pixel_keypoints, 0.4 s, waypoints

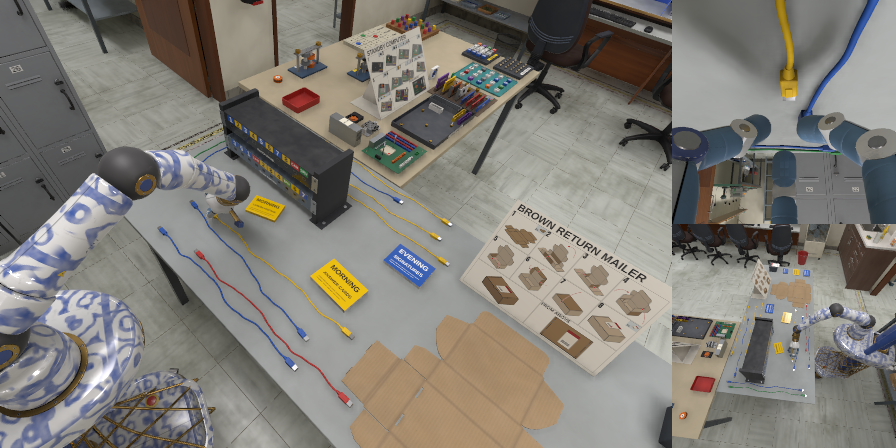R -399 -62 1161, -53 12 84, -84 3 -54, 22, tips 0 -19 147, 16 10 146, -16 10 146. Base. Camera 944, 8 -64 -77

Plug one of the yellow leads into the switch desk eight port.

R386473535383481531371482531t500500500i500500500m500500500
